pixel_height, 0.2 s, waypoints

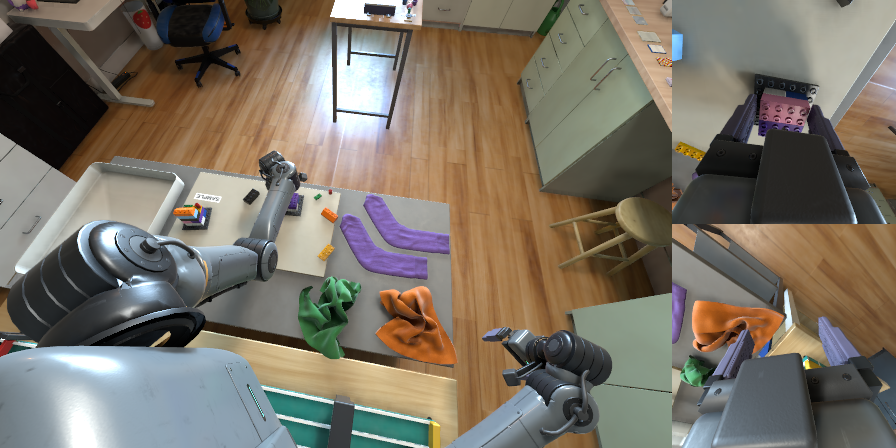R 423 716 -11, 0 100 0, 60 0 -80, 94. L -200 855 528, 0 100 0, 9 0 100, 74. Base. Head 53 64. Camera 910, 0 90 44, 100 0 0

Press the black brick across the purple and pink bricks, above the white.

R505354195 L281196073500501500500 B500500500
